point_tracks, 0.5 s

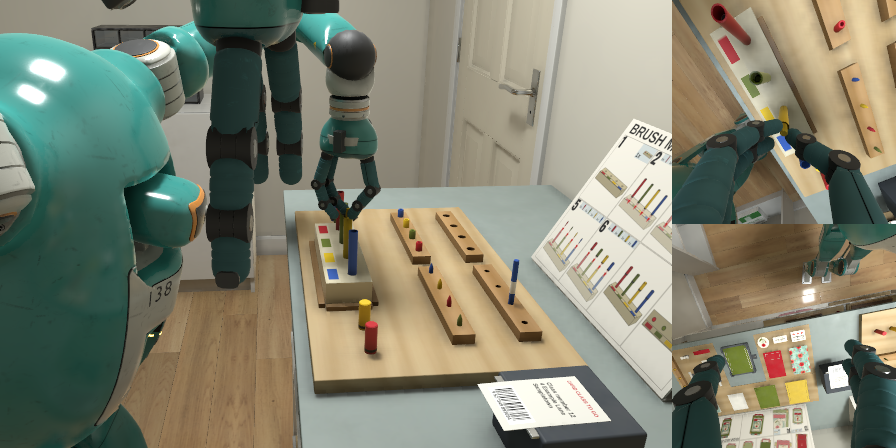R -45 -14 356, -1 93 38, 4 -38 93, 126, tips 0 -75 146, 12 74 147, -12 74 147. L 18 -23 981, -1 93 37, 91 16 -38, 6, tips 0 10 146, 12 -10 145, -12 -18 146. Base. Camera 493, 1 -93 -37
0: (246.3, -29.2, 0.311)
1: (229.9, 251.5, 0.289)
2: (272.8, 161.5, 0.424)
3: (0.000, -0.075, 0.146)
4: (0.012, 0.074, 0.147)
5: (-0.012, 0.074, 0.147)
10: (347.8, 133.2, 0.937)
11: (354.0, 209.6, 0.976)
12: (338.7, 207.0, 0.986)
13: (0.000, 0.010, 0.146)
14: (0.012, -0.010, 0.145)
15: (-0.012, -0.018, 0.146)
base: (0.000, 0.000, 0.000)

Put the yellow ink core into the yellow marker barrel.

0: (246.5, -29.6, 0.311)
1: (230.2, 251.0, 0.289)
2: (273.0, 161.2, 0.424)
10: (347.8, 130.3, 0.935)
11: (357.6, 207.5, 0.972)
12: (335.1, 203.8, 0.987)
13: (0.000, 0.019, 0.146)
14: (0.012, -0.015, 0.145)
15: (-0.012, -0.019, 0.147)
